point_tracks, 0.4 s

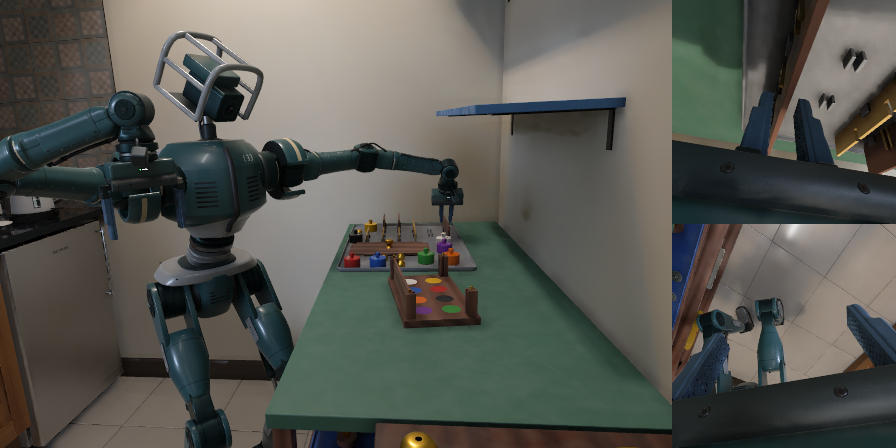R -343 5 844, 5 97 22, -80 17 -58, 110. L 412 -21 1728, 9 82 57, -99 1 13, 21. Base. Camera 443, -5 -97 -22
0: (138.4, 160.0, 0.818)
1: (182.7, 219.9, 0.881)
2: (109.3, 232.2, 0.806)
10: (446.4, 190.1, 1.659)
11: (439.2, 217.6, 1.730)
12: (450.3, 217.5, 1.725)
base: (0.000, 0.000, 0.000)

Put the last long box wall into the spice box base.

10: (445.9, 192.5, 1.662)
11: (439.1, 220.0, 1.732)
12: (450.2, 219.8, 1.727)
